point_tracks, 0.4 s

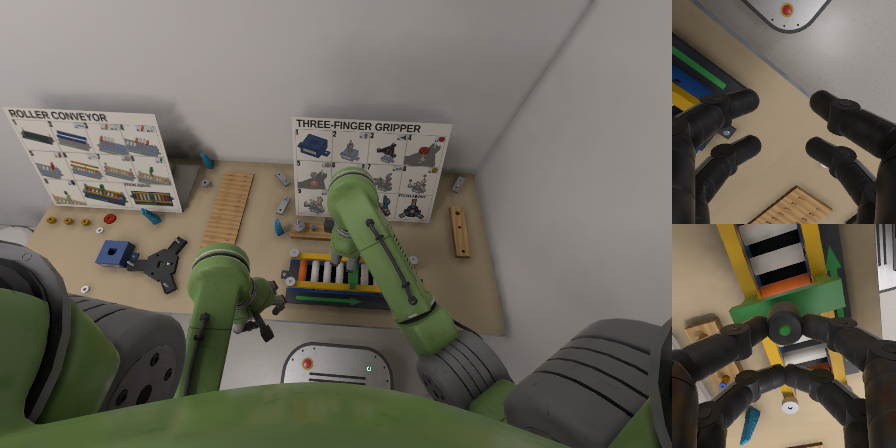R 28 73 687, 1 47 88, -32 84 -44, 17, tips 18 -16 145, 18 18 146, -18 5 141, -18 -5 141. L -165 192 641, 0 47 88, -82 51 -26, 33, tips 18 24 147, 18 -25 147, -18 -24 147, -18 24 146. Base. Camera 805, 0 -47 -88
0: (348.7, 231.3, 0.581)
1: (349.4, 246.9, 0.695)
2: (344.6, 260.8, 0.679)
3: (0.018, -0.016, 0.145)
4: (0.018, 0.018, 0.146)
5: (-0.018, 0.005, 0.141)
6: (-0.018, -0.005, 0.141)
10: (245.2, 296.6, 0.535)
11: (249.6, 316.8, 0.634)
12: (270.8, 302.8, 0.648)
13: (0.018, 0.024, 0.147)
14: (0.018, -0.025, 0.147)
15: (-0.018, -0.024, 0.147)
16: (-0.018, 0.024, 0.146)
base: (0.000, 0.000, 0.000)

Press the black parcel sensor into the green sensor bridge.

0: (347.6, 232.0, 0.582)
1: (347.2, 250.2, 0.692)
2: (344.3, 258.7, 0.682)
3: (0.018, 0.008, 0.133)
4: (0.018, -0.019, 0.124)
5: (-0.018, -0.017, 0.127)
6: (-0.018, 0.017, 0.127)
10: (245.4, 296.5, 0.535)
11: (249.7, 316.7, 0.634)
12: (270.9, 302.8, 0.648)
14: (0.018, -0.024, 0.147)
